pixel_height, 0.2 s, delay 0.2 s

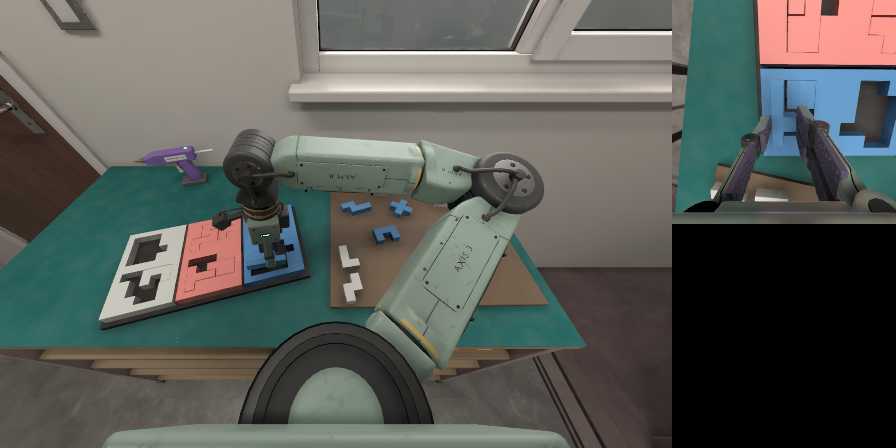R -152 437 277, -12 99 -2, -27 -1 96, 31. Base. Head 0 50. Camera 517, 0 77 64, 100 0 0

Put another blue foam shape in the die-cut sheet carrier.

R270253070499500500499 B500500500 E501500
